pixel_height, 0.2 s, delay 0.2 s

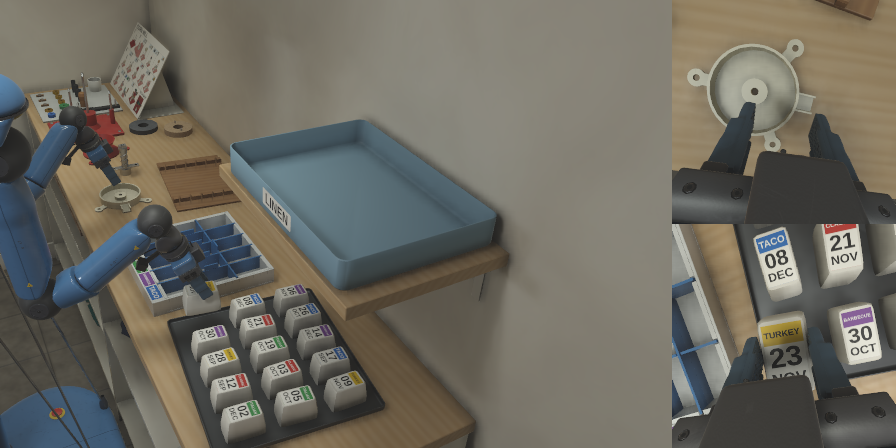R -261 1009 1272, 40 90 15, 36 0 -93, 46. L -634 1030 1824, 34 92 20, 51 0 -86, 55. Base. Camera 1141, 3 54 84, 100 -6 0

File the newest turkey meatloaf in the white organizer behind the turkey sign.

R208258144500495499497 L111175111
